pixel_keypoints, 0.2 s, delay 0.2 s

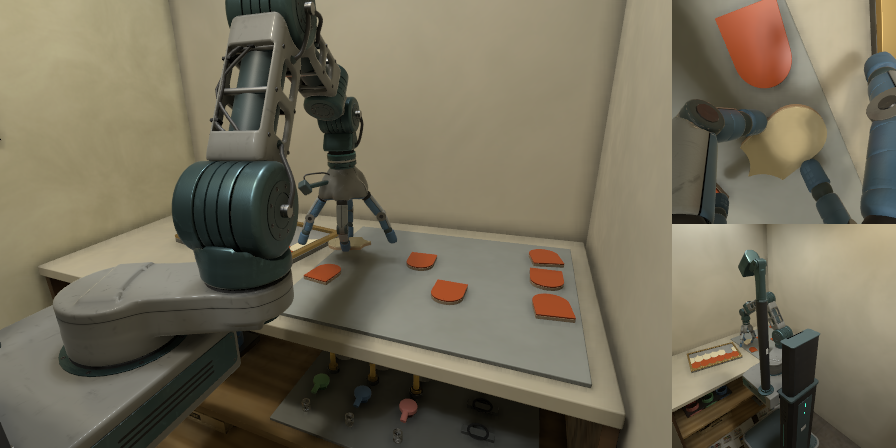R 24 31 875, 7 94 33, 13 -33 93, 51, tips 0 -34 157, 99 0 155, 0 36 158, -98 0 156. Base. Camera 379, -5 -94 -33

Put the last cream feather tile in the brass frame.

R464433577475511591465502563t500509497i500500500m500486495r500500500 B500500500
